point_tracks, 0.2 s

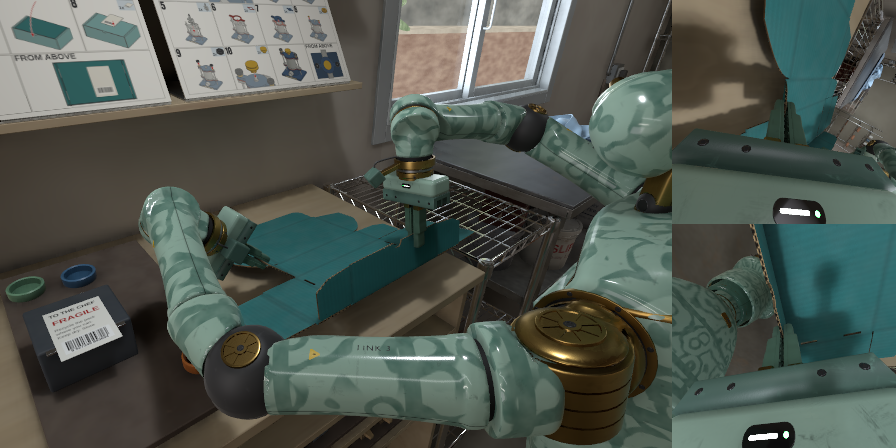R 147 27 772, 8 93 35, -67 -20 71, 3. L -140 67 785, 50 36 78, 51 -86 7, 3. Base. Camera 521, 5 -88 -47
0: (414.1, 173.7, 0.731)
1: (420.3, 239.2, 0.764)
2: (410.3, 236.4, 0.780)
10: (212.5, 237.2, 0.691)
11: (263.0, 253.5, 0.786)
12: (256.5, 264.3, 0.784)
base: (0.000, 0.000, 0.000)

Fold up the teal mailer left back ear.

0: (415.9, 178.0, 0.738)
1: (420.8, 242.2, 0.775)
2: (412.0, 239.5, 0.789)
10: (222.1, 229.5, 0.701)
11: (266.8, 252.9, 0.796)
12: (260.3, 261.6, 0.793)
